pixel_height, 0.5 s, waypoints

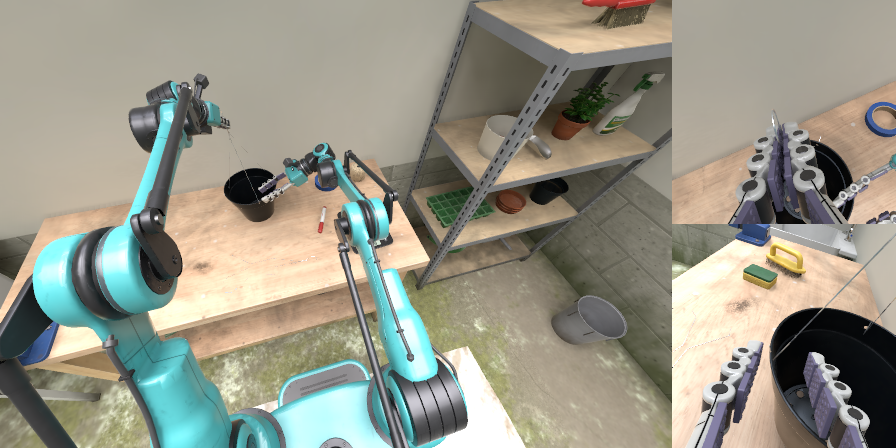R -256 708 664, -85 42 -33, -38 -3 93, 40. L -344 466 727, 3 68 74, 100 -5 1, 1. Camera 886, 0 80 59, 100 0 0

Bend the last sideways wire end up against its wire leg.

R276179203489538500516 L223123420500500500499
